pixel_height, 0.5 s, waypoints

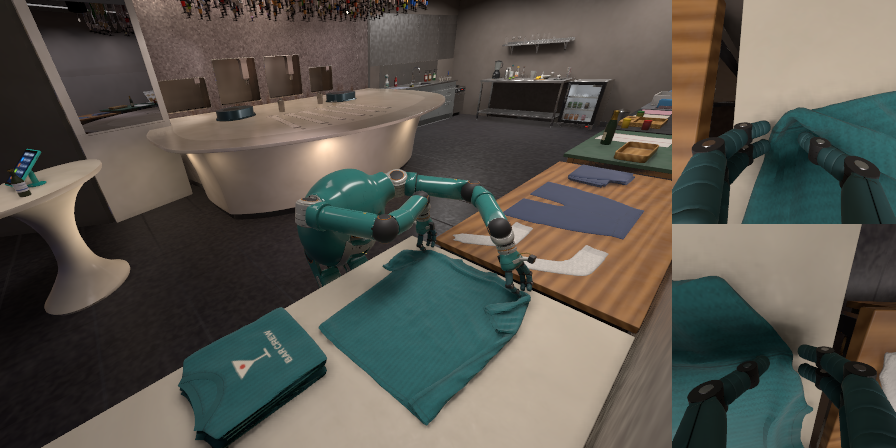R 352 750 1113, 20 98 2, 70 -16 69, 30, tips 0 -24 146, 12 23 147, -12 23 147. L 602 753 817, 32 87 -38, -82 6 -57, 29, tips 0 24 145, 12 -23 147, -12 -22 147. Base. Camera 788, -3 48 88, 100 6 0

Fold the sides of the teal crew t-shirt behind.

R426238073500500500499t500500500i500500500m500500500 L519280068500500500501t500501500i500500500m500500500 B500500500
